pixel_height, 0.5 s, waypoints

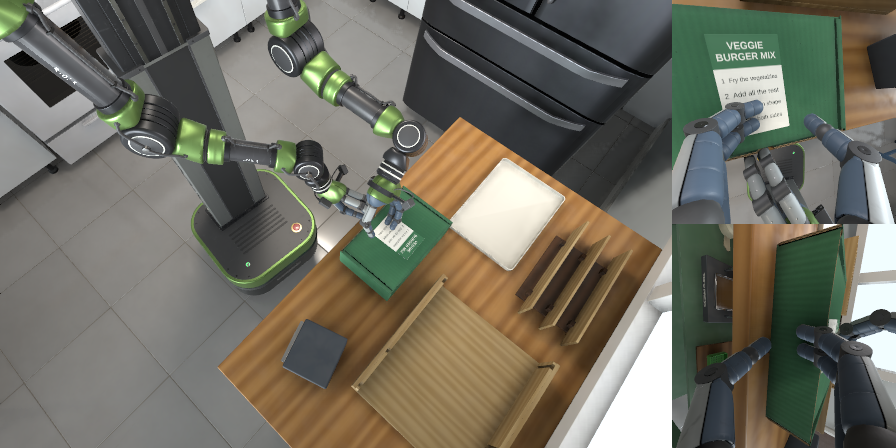R 83 952 447, 80 50 -33, 46 -86 -19, 28, tips 0 -23 145, 12 22 147, -12 22 147. L 116 888 379, 1 90 -44, -79 -26 -56, 47, tips 0 31 145, 12 -31 146, -12 -35 148. Base. Camera 993, 0 92 40, 100 0 0

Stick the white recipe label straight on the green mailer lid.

R364213042500500500501t500500500i500500500m500501500 L400232111528499475499t500500500i500500500m500504499 B500500500
